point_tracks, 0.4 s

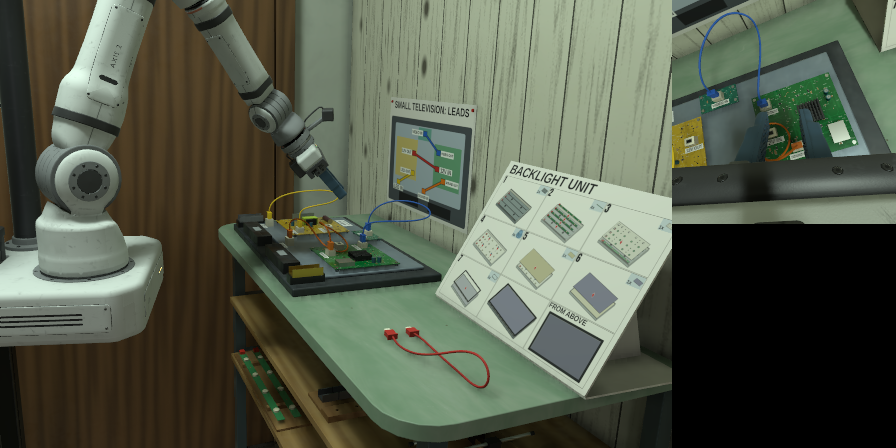R 5 -74 1343, 62 69 37, 15 36 -92, 31. Base. Camera 426, 2 -97 -24
0: (302.0, 147.6, 1.299)
1: (335.7, 185.1, 1.367)
2: (339.3, 192.5, 1.320)
base: (0.000, 0.000, 0.000)

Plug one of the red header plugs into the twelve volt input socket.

0: (320.9, 149.8, 1.193)
1: (359.9, 190.1, 1.253)
2: (356.2, 202.6, 1.211)
